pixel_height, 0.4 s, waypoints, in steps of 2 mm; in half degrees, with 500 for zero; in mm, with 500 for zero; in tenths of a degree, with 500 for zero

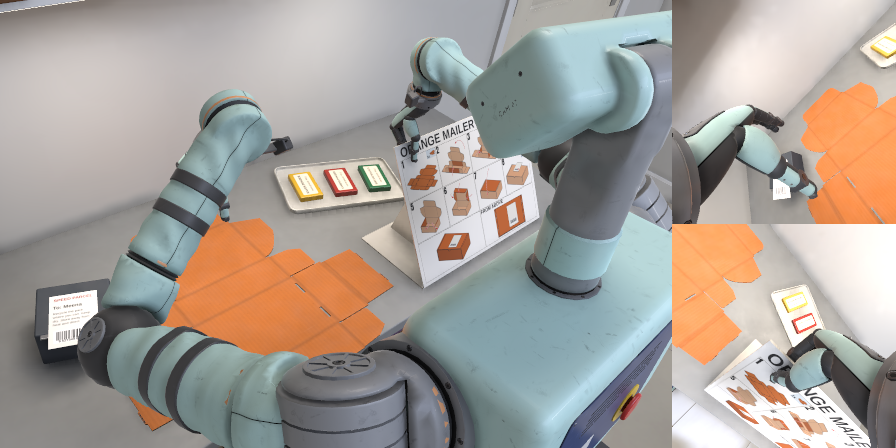R 215 632 995, 31 87 -37, -56 49 67, 0, tips 13 32 104, 18 41 105, 2 42 104. L -138 563 721, 0 100 0, 66 0 -75, 81, tips 13 10 103, 18 -89 104, 3 -89 105. Base. Camera 1669, 7 63 77, 99 -10 0

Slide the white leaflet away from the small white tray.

R448140518t505530483i497477487m502491495 L206197553 B500500500
